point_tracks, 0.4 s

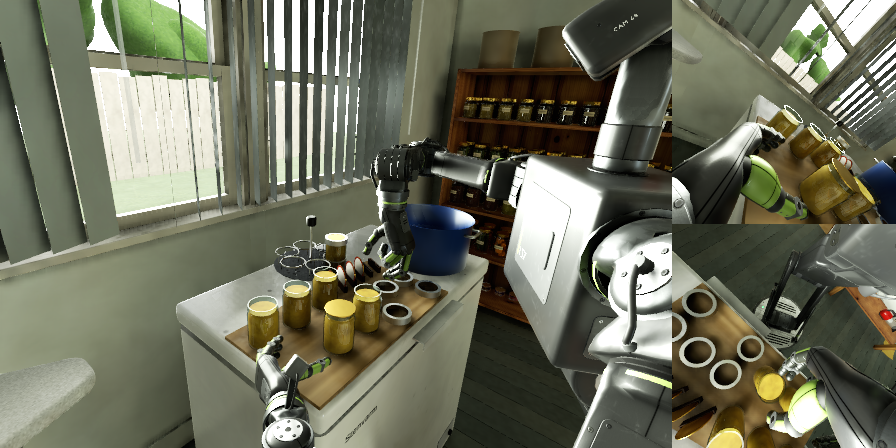R 96 84 803, -50 68 54, 66 70 -27, 53, tips 15 13 124, 24 81 126, 6 81 126, -10 40 66, -22 39 59. L -67 242 672, 44 -9 90, 89 19 -41, 91, tips 15 6 124, 21 -100 126, 4 -100 126, -12 -100 122, -27 -98 106. Base. Camera 527, 4 -94 -34
0: (410.7, 224.2, 0.739)
1: (366.7, 248.7, 0.813)
2: (389.1, 272.2, 0.794)
3: (0.015, 0.013, 0.124)
4: (0.024, 0.081, 0.126)
5: (0.006, 0.081, 0.126)
6: (-0.010, 0.040, 0.066)
7: (-0.022, 0.039, 0.059)
10: (259.7, 382.6, 0.565)
11: (325.3, 361.9, 0.649)
12: (275.4, 341.8, 0.695)
13: (0.015, 0.006, 0.124)
14: (0.021, -0.100, 0.126)
15: (0.004, -0.100, 0.126)
16: (-0.012, -0.100, 0.122)
17: (-0.027, -0.098, 0.106)
base: (0.000, 0.000, 0.000)

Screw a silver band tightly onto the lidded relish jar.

0: (402.0, 209.8, 0.848)
1: (370.7, 239.3, 0.934)
2: (400.6, 262.3, 0.876)
3: (0.015, -0.003, 0.124)
4: (0.024, 0.096, 0.126)
5: (0.006, 0.097, 0.126)
7: (-0.021, 0.039, 0.059)
10: (259.8, 382.5, 0.565)
11: (325.5, 361.8, 0.649)
12: (275.4, 341.6, 0.695)
13: (0.015, 0.007, 0.124)
17: (-0.028, -0.099, 0.105)
